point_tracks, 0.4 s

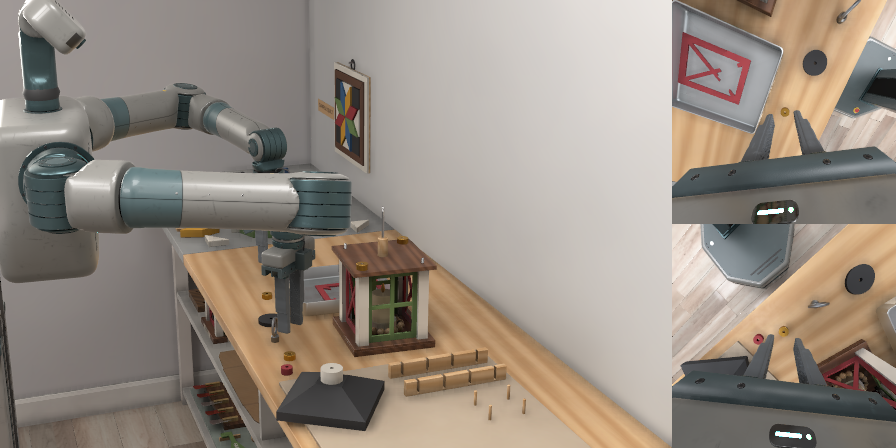R -91 197 2076, 1 95 31, 48 -27 83, 37. L -148 72 2362, 1 95 31, -70 23 -68, 37. Base. Camera 918, -1 -95 -31
0: (288.1, 265.1, 2.039)
1: (281.9, 326.5, 2.052)
2: (296.7, 316.3, 2.099)
10: (268.6, 204.1, 2.324)
11: (260.9, 257.6, 2.342)
12: (279.5, 251.3, 2.381)
base: (0.000, 0.000, 0.000)

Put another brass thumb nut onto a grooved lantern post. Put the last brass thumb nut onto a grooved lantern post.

0: (286.9, 285.1, 2.050)
1: (282.3, 346.2, 2.062)
2: (293.7, 335.0, 2.113)
10: (262.8, 233.1, 2.352)
11: (257.3, 286.4, 2.366)
12: (271.2, 278.5, 2.413)
